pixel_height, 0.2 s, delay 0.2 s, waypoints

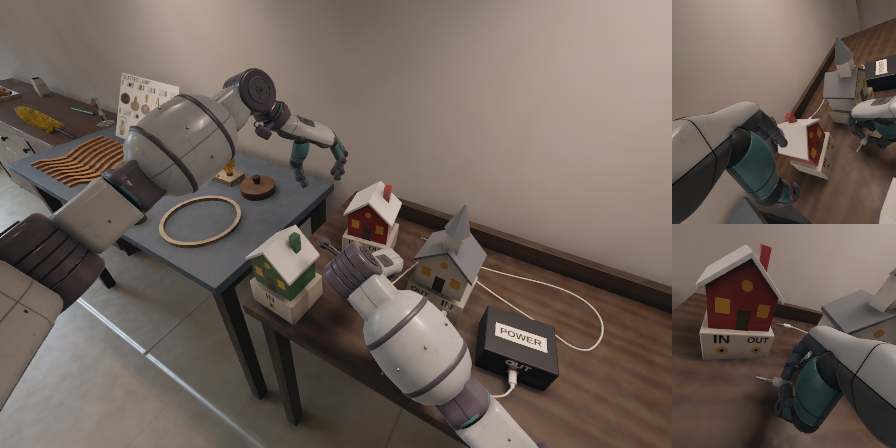R 102 648 537, -6 97 25, 82 -10 56, 0, tips 24 43 133, 29 70 135, 9 56 78. L -38 422 684, 8 99 6, -94 10 -34, 62, tips 21 -16 153, 30 -99 154, 6 -99 154. Base. Camera 701, 0 64 76, 100 0 0

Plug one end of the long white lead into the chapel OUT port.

R373295058506526514501t504513494i502487492m500499500 L319175279500500500500t500500500i500500500m500500500
